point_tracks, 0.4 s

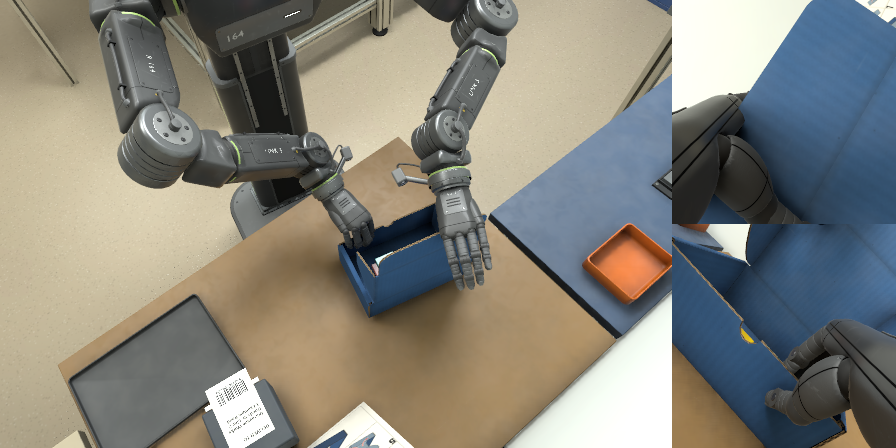R 58 28 985, 28 67 69, 57 46 -68, 0, tips 13 32 104, 18 44 105, 4 41 104, -10 38 102, -23 40 91. L 192 63 773, 30 86 42, 11 -46 88, 81, tips 12 31 88, 17 -110 90, 3 -111 90, -11 -111 87, -26 -105 70. Base. Camera 938, -6 -47 -88
0: (348.8, 193.9, 0.903)
1: (361.3, 234.5, 0.992)
2: (367.5, 239.4, 0.979)
3: (0.013, 0.032, 0.104)
4: (0.018, 0.044, 0.105)
5: (0.004, 0.041, 0.104)
6: (-0.010, 0.038, 0.102)
7: (-0.023, 0.040, 0.091)
10: (443.0, 195.3, 0.723)
11: (455.5, 247.1, 0.817)
12: (462.7, 281.9, 0.729)
13: (0.012, 0.031, 0.088)
14: (0.017, -0.110, 0.090)
15: (0.003, -0.111, 0.090)
16: (-0.011, -0.111, 0.087)
17: (-0.026, -0.105, 0.070)
base: (0.000, 0.000, 0.000)

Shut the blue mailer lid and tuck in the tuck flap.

0: (349.1, 193.9, 0.903)
1: (361.5, 234.6, 0.992)
2: (367.7, 239.4, 0.979)
3: (0.011, 0.056, 0.092)
4: (0.016, 0.024, 0.095)
5: (0.004, 0.036, 0.101)
6: (-0.009, 0.035, 0.101)
10: (426.3, 181.1, 0.763)
11: (451.8, 243.7, 0.828)
12: (453.2, 262.0, 0.732)
16: (-0.010, -0.111, 0.087)
17: (-0.026, -0.106, 0.069)
